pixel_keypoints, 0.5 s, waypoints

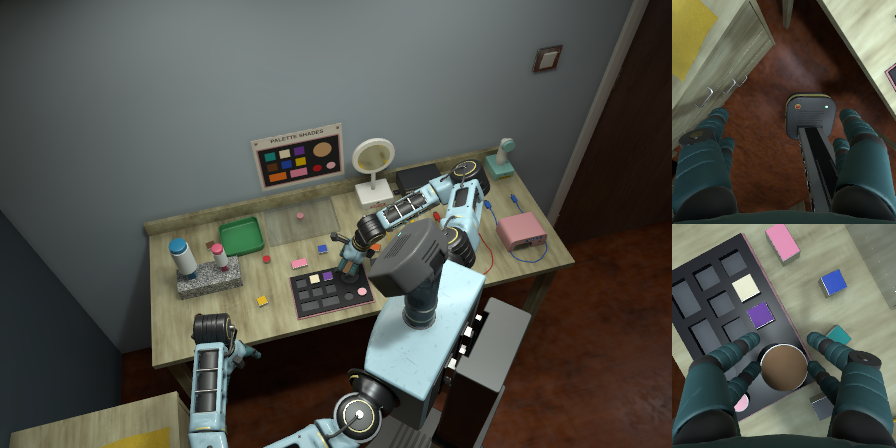R 29 127 1678, -33 51 80, 26 -76 59, 48, tips 19 -33 131, 19 32 131, -19 34 131, -19 -34 131. L -243 359 1263, 6 63 77, 52 -68 52, 112, tips 19 66 131, 19 -66 131, -19 -66 131, -19 66 131. Base. Camera 1440, -5 -63 -78

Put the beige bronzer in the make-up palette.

R521538498506575500510553497t500500500i500500500m500492499r500509499 L388688500415688500381756500 B500500500
